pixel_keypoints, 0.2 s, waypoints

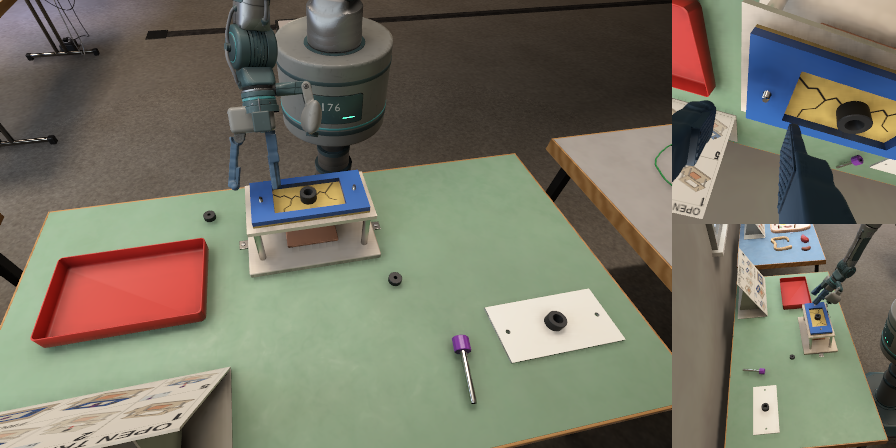R -129 -82 719, 10 96 25, 98 -14 13, 62. Base. Camera 695, 1 -64 -77

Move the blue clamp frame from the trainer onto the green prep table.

R427352513415447512457440512 B501501500
